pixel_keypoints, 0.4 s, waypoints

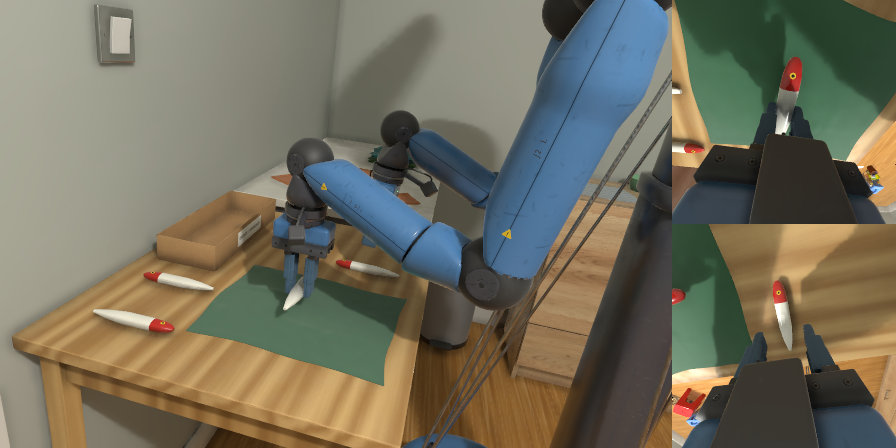R 77 24 980, -20 92 35, 28 -28 92, 54. L -63 108 819, -11 93 36, 96 19 -22, 23. Base. Camera 1220, 11 -93 -36

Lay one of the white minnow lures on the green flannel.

R548443503532532504539515503 L468503504472601505453594503 B500500500
